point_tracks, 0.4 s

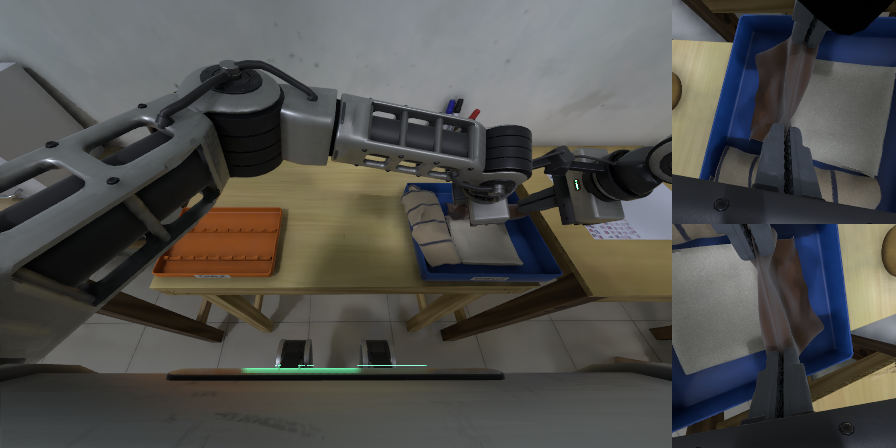R 380 -37 445, -9 20 98, 0 -98 20, 3. L 282 -38 447, 44 19 88, 0 98 -21, 3. Base. Head 0 56. Camera 446, 0 -56 -83
0: (601.5, 181.1, 0.328)
1: (527.2, 209.8, 0.443)
2: (525.3, 198.9, 0.447)
10: (485.0, 183.7, 0.342)
11: (476.8, 209.8, 0.445)
12: (475.3, 198.6, 0.450)
base: (0.000, 0.000, 0.000)
head: (-0.001, 0.980)

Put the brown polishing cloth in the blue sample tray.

0: (600.6, 191.7, 0.329)
1: (526.6, 217.0, 0.444)
2: (524.9, 207.3, 0.448)
10: (484.4, 194.4, 0.343)
11: (476.3, 217.8, 0.446)
12: (474.8, 206.9, 0.451)
head: (-0.003, 0.978)
